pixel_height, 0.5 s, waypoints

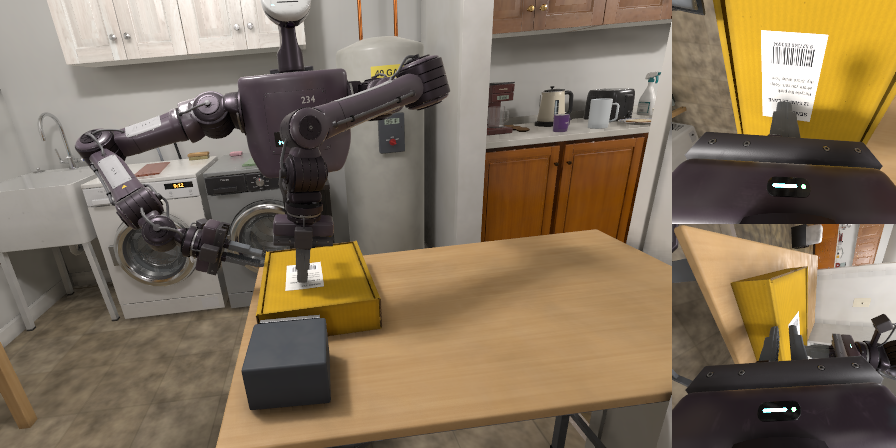R -212 353 767, 93 38 5, 38 -93 2, 14. L -97 353 666, -14 99 0, 99 14 8, 0. Base. Camera 436, -3 35 94, 100 8 0

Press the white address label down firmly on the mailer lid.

R255257083 L302270085501497482501 B500500500
